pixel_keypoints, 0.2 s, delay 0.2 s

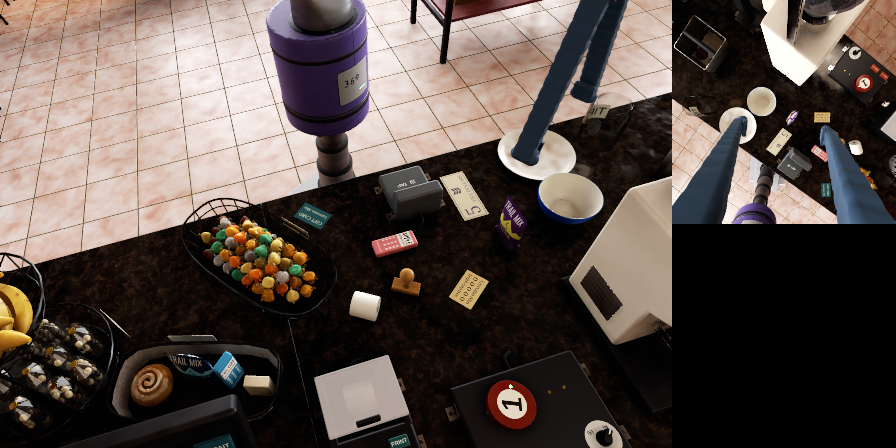R 408 -187 835, 9 59 80, -69 61 -38, 190. Camera 1847, -9 -59 -80

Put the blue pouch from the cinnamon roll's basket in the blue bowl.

R731297544
